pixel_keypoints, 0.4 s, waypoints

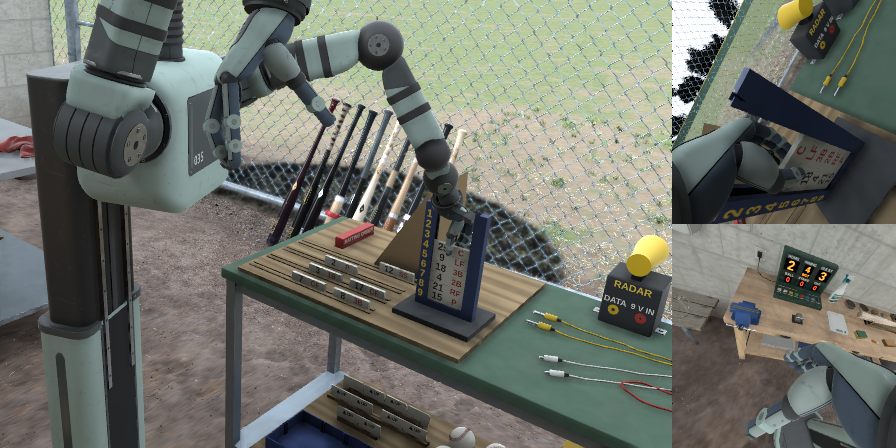R -52 -81 642, 39 91 17, -86 42 -30, 81, tips 13 -10 103, 18 89 104, 3 90 105, -11 90 102. L 257 54 1501, -15 91 39, -70 19 -69, 24, tips 13 -21 105, 17 -58 105, 4 -57 105, -10 -55 102. Base. Camera 766, 7 -93 -37

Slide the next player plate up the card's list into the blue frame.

R389184500488337500394400500 L629459500610538498623530501t500502500i500499500m500499500r499497500 B500500500
